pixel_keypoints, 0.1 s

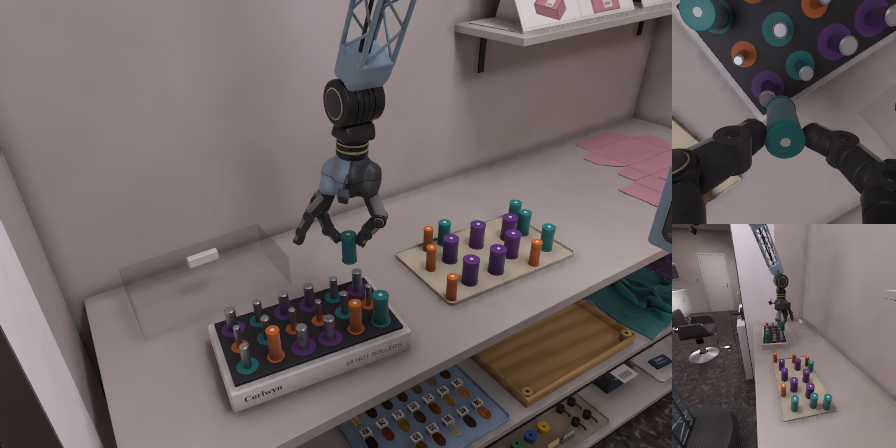R 26 21 1037, -2 85 53, -97 -13 18, 26, tips 0 -25 175, 30 96 176, 0 24 177, -30 98 175. Camera 750, -5 -85 -52

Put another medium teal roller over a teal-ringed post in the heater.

R493448461500532465485528462t500511497i500500500m500483494r500497501
